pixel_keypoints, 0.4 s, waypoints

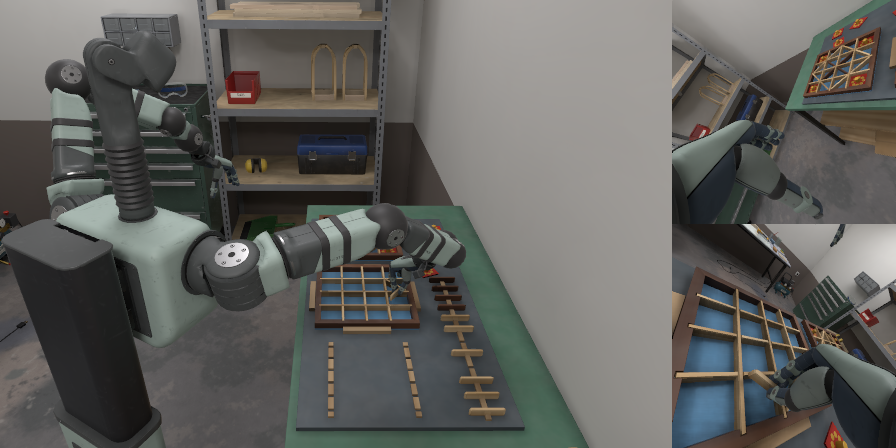R 164 173 1289, -10 89 44, -71 -38 60, 2, tips 12 30 105, 21 43 106, 5 46 105, -8 36 48. L -317 -101 1379, -1 88 48, -49 42 -76, 81, tips 13 10 103, 18 -89 104, 3 -89 105, -11 -90 102. Base. Camera 834, 1 -88 -48

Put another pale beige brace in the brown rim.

R567537500562598501559594498t503510497i499497499m500496498r500500500 L384386500377455500400436500 B500500500
